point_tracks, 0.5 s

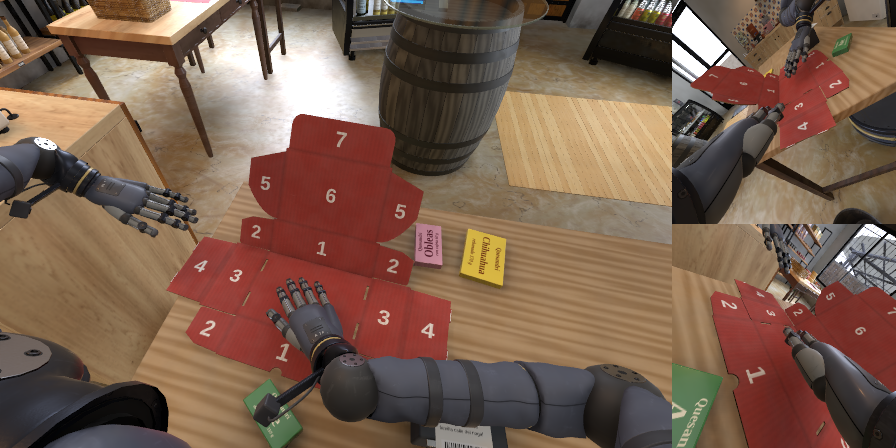R -57 211 604, -9 49 87, -42 -81 41, 29, tips 55 104 75, 27 143 97, 4 153 103, -18 145 98, -40 123 85. L -391 17 697, 17 65 74, -98 5 19, 30, tips 56 -103 74, 27 -143 97, 4 -153 102, -17 -142 101, -40 -123 85. Base. Head 20 50. Camera 1410, 0 -64 -77
0: (304.4, 323.3, 0.499)
1: (309.0, 350.9, 0.594)
2: (298.9, 325.2, 0.614)
3: (0.055, 0.104, 0.075)
4: (0.027, 0.143, 0.097)
5: (0.004, 0.153, 0.103)
6: (-0.018, 0.145, 0.098)
7: (-0.040, 0.123, 0.085)
10: (112.2, 189.9, 0.608)
11: (140.2, 231.3, 0.702)
12: (160.8, 230.3, 0.692)
13: (0.056, -0.103, 0.074)
14: (0.027, -0.143, 0.097)
15: (0.004, -0.153, 0.102)
16: (-0.017, -0.142, 0.101)
17: (-0.040, -0.123, 0.085)
base: (0.000, 0.000, 0.000)
head: (0.349, 0.872)

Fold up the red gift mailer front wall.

0: (302.3, 308.4, 0.461)
1: (307.5, 340.6, 0.555)
2: (296.7, 313.3, 0.576)
3: (0.056, 0.103, 0.075)
5: (0.004, 0.153, 0.102)
6: (-0.018, 0.144, 0.098)
7: (-0.040, 0.122, 0.086)
10: (97.0, 168.5, 0.570)
11: (128.8, 215.3, 0.664)
12: (150.5, 214.0, 0.654)
13: (0.057, -0.103, 0.074)
14: (0.026, -0.143, 0.096)
16: (-0.018, -0.145, 0.097)
17: (-0.040, -0.122, 0.085)
